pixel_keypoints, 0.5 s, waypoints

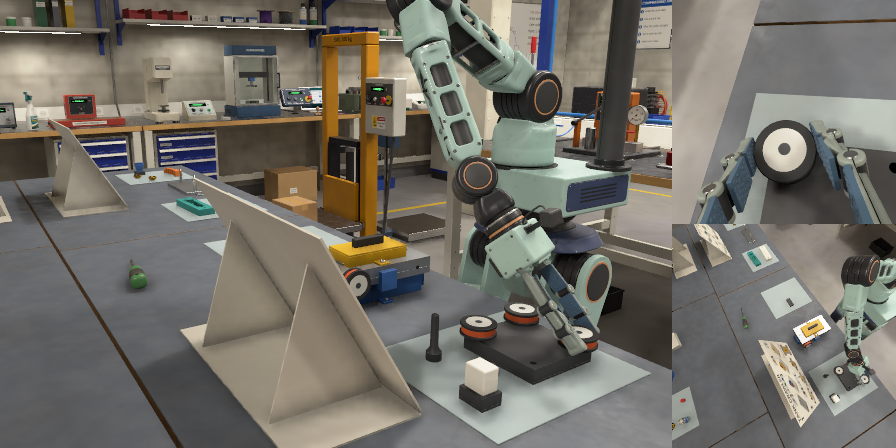R 368 164 915, 52 83 -19, -60 20 -77, 56. Base. Camera 442, 0 -97 -26

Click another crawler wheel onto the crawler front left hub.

R696520489746610487734631495 B500500500
